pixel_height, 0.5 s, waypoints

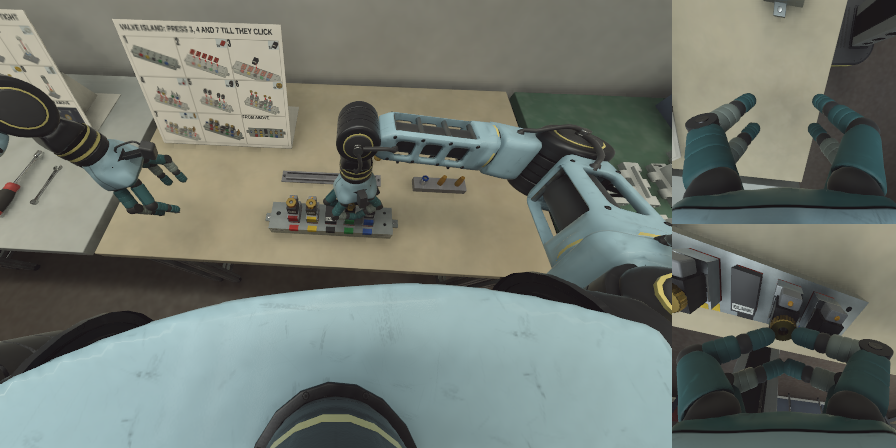R 42 480 234, 4 99 -15, 97 0 26, 14, tips 19 -15 108, 19 14 108, -19 6 108, -19 -6 108. L -350 408 245, 22 98 2, 7 0 -100, 58, tips 19 37 131, 19 -37 131, -19 -36 131, -19 37 131. Base. Camera 574, 0 92 40, 100 0 0

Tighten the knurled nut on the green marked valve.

R343211091500629500486t500503499i500495498m500497498r500503498 L169193165500500500501t500500500i500500500m500500500r500500500 B500500500
